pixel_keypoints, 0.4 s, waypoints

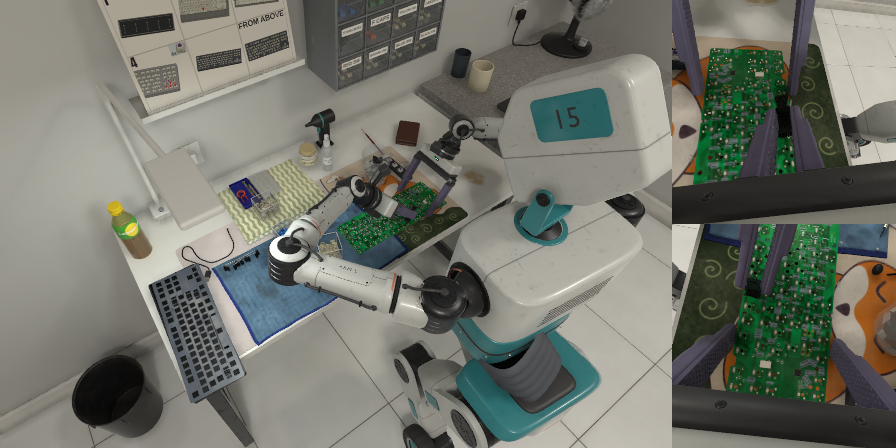R 246 -75 1342, -41 77 49, -57 -64 52, 119. L 216 -33 1280, 70 22 68, 55 45 -70, 16. Base. Camera 1021, -1 -62 -78

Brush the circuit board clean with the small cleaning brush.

R598415500592482502564444499 L546469503574487505568481501 B499500500
